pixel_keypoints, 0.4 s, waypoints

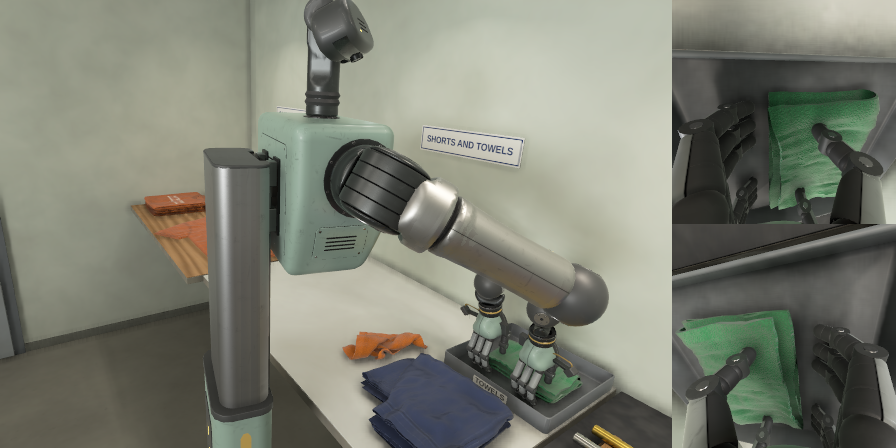R 507 408 1094, 12 90 42, -86 31 -41, 66, tips 0 -42 145, 23 42 147, 0 42 147, -23 41 147. L 435 367 1208, 17 92 37, 84 -33 43, 65, tips 0 42 145, 23 -41 147, 0 -41 147, -23 -41 147. Base. Camera 722, 5 -95 -30

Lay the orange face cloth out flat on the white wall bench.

R702684498711726500686752498t500497500i500502500m500502500r500502500 L653640499665683500643705497t500502500i500498500m500498500r500498500 B500499500
